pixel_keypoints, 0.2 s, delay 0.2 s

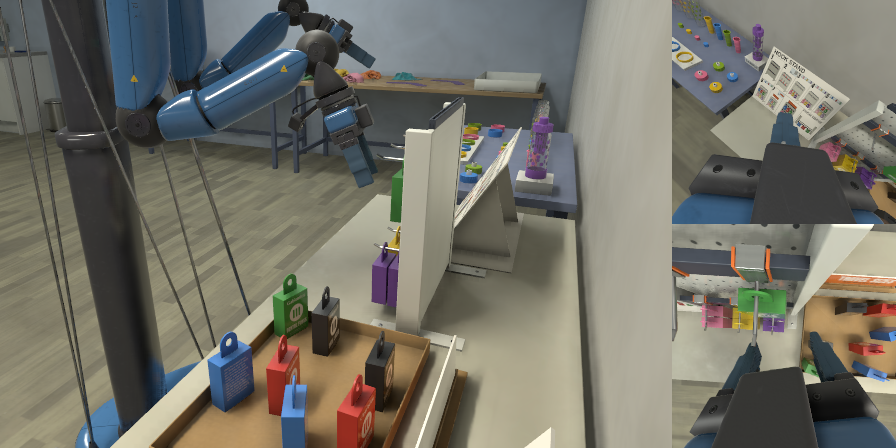R 55 -91 912, 39 89 24, -16 32 -93, 71. L 83 -415 1290, 84 48 26, 12 31 -94, 0. Base. Camera 1301, 0 -93 -38

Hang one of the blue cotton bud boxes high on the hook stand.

R496353458521439468518462464 L492216500532256497531256503
